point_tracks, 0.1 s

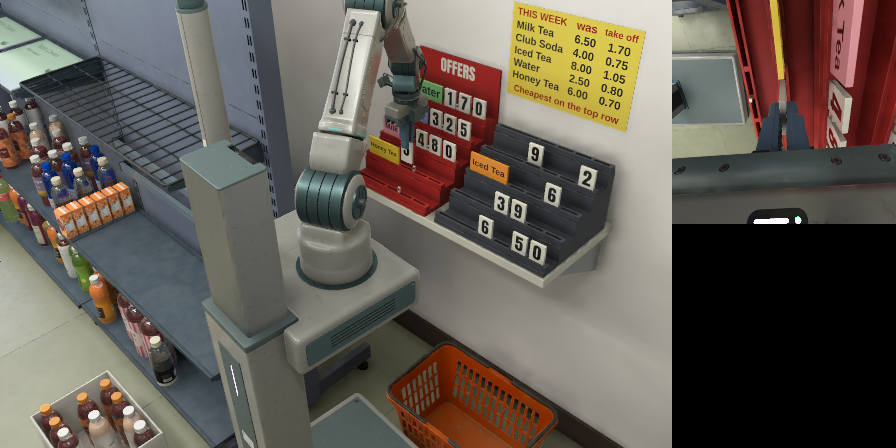R 183 -210 1767, 7 81 58, 74 -43 51, 5. Base. Camera 1016, -7 -81 -58
0: (405.3, 99.2, 1.697)
1: (402.6, 143.5, 1.761)
2: (409.2, 139.9, 1.773)
base: (0.000, 0.000, 0.000)

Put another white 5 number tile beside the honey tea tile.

0: (405.5, 100.0, 1.699)
1: (403.4, 144.0, 1.763)
2: (408.8, 141.1, 1.774)
